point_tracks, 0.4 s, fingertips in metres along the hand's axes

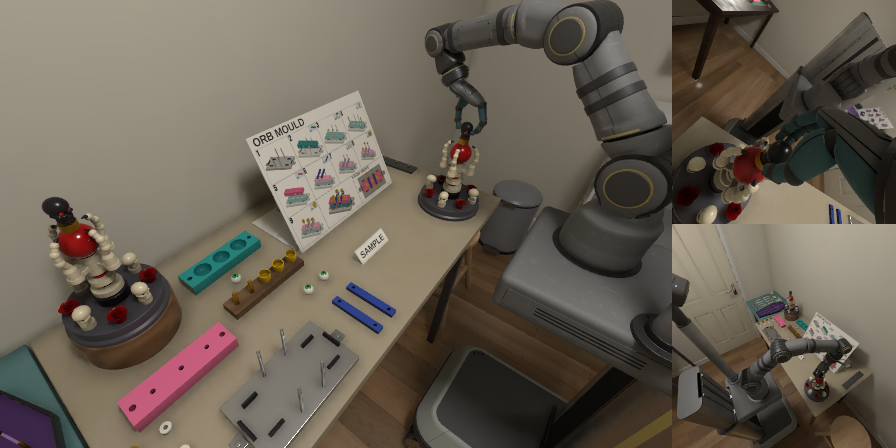R 336 -247 869, 3 77 64, 65 47 -60, 32, tips 13 17 104, 20 61 105, 5 62 105. Base. Camera 1400, 0 -77 -64
0: (477.2, 77.6, 0.793)
1: (457.2, 123.5, 0.885)
2: (475.1, 129.6, 0.854)
3 thumb: (0.013, 0.017, 0.104)
4 index: (0.020, 0.061, 0.105)
5 middle: (0.005, 0.062, 0.105)
base: (0.000, 0.000, 0.000)

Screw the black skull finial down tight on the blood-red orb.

0: (477.6, 77.8, 0.790)
1: (453.2, 125.8, 0.873)
2: (478.4, 127.1, 0.864)
3 thumb: (0.013, 0.012, 0.104)
4 index: (0.020, 0.065, 0.105)
5 middle: (0.005, 0.067, 0.105)
